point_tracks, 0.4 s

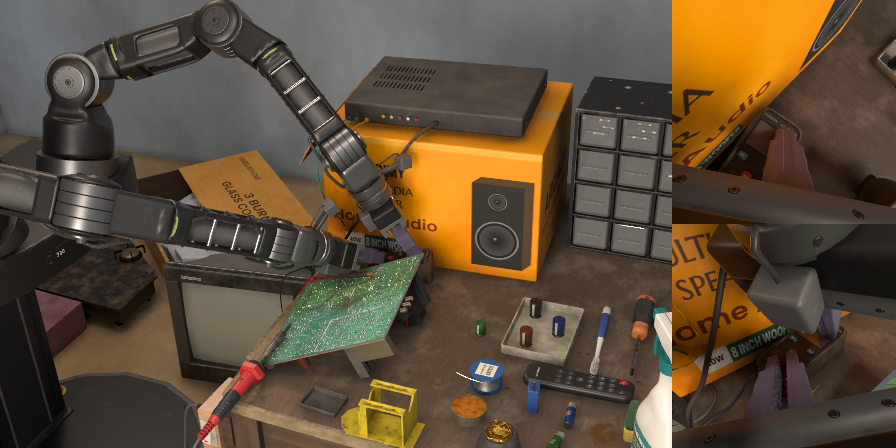R 74 61 1868, 67 12 73, 70 22 -68, 9. L 150 58 1854, 52 71 47, 16 46 -88, 0. Camera 1785, -6 -86 -51
0: (331.0, 248.5, 1.780)
1: (368.2, 253.1, 1.877)
2: (379.2, 256.8, 1.858)
10: (382.7, 207.9, 1.798)
11: (415.8, 256.4, 1.845)
12: (413.4, 251.3, 1.862)

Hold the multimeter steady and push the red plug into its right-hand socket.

0: (332.0, 245.8, 1.778)
1: (370.1, 252.1, 1.873)
2: (377.8, 254.7, 1.860)
10: (383.1, 210.6, 1.801)
11: (415.8, 259.1, 1.848)
12: (413.4, 254.0, 1.866)
